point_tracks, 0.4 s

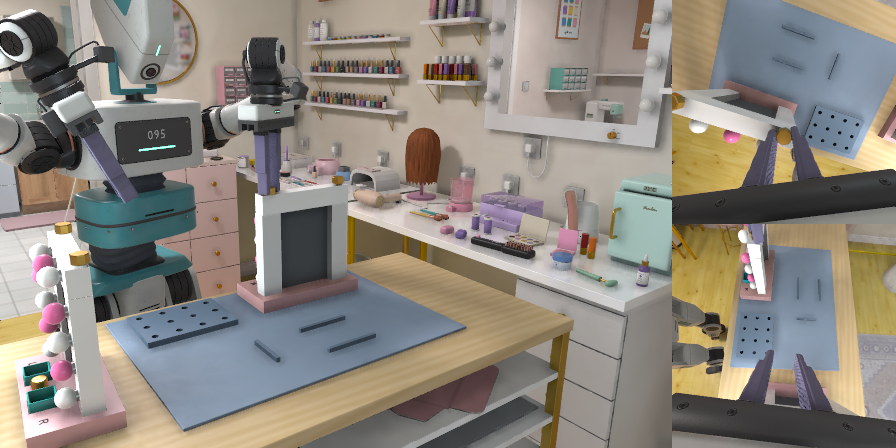R -339 -54 926, 37 81 45, 50 23 -84, 33. L -136 -75 1167, 0 96 26, -47 23 -85, 23. Base. Camera 503, 1 -96 -27
0: (81.8, 123.1, 0.872)
1: (121.0, 186.6, 0.948)
2: (127.3, 192.7, 0.904)
10: (266.4, 126.3, 1.136)
11: (261.8, 187.9, 1.149)
12: (274.0, 184.1, 1.186)
base: (0.000, 0.000, 0.000)

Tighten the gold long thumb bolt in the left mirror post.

0: (82.0, 122.9, 0.872)
1: (121.2, 186.5, 0.948)
2: (127.6, 192.6, 0.904)
10: (266.4, 126.8, 1.136)
11: (260.0, 188.8, 1.145)
12: (275.6, 184.1, 1.191)
